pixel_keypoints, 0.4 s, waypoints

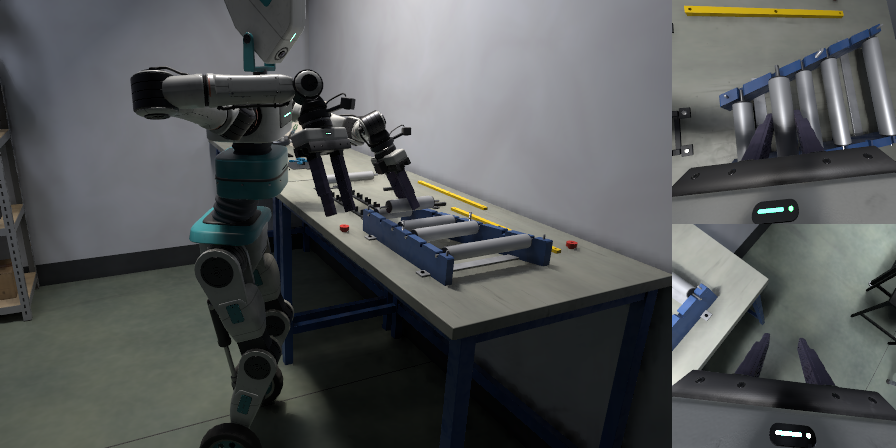R 8 -34 1062, 27 96 -1, -63 17 -76, 52. L 216 -56 1496, 44 87 23, 40 4 -92, 37. Base. Camera 523, 1 -95 -32

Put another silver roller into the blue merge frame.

R487391500 L555424504577479508568478501 B500500500
